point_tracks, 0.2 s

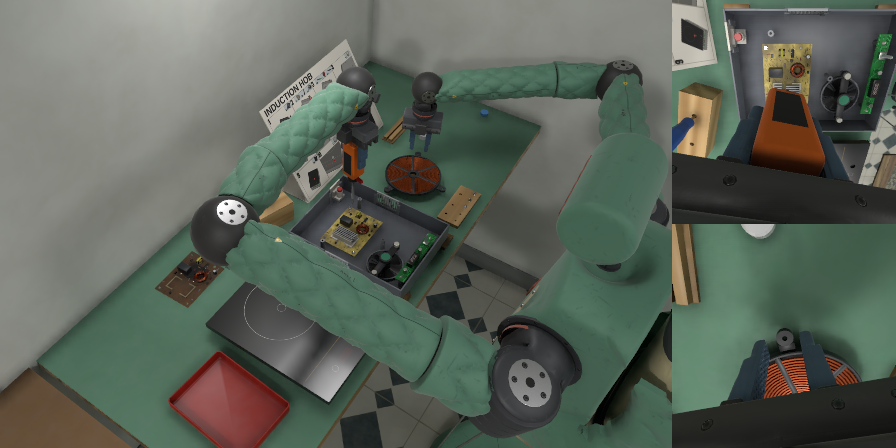R 250 -234 1853, -1 67 75, 97 18 -16, 32. L 44 -160 1505, 0 67 74, 68 54 -49, 42. Base. Camera 1289, 0 -66 -75
0: (422.7, 112.9, 1.764)
1: (409.6, 143.4, 1.857)
2: (426.8, 146.3, 1.849)
10: (354.0, 118.3, 1.416)
11: (361.9, 163.8, 1.490)
12: (344.1, 151.3, 1.520)
base: (0.000, 0.000, 0.000)

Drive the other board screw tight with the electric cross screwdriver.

0: (422.7, 113.0, 1.763)
1: (409.6, 143.5, 1.857)
2: (426.9, 146.3, 1.849)
10: (353.3, 109.5, 1.460)
11: (359.0, 153.1, 1.537)
12: (344.9, 142.8, 1.562)
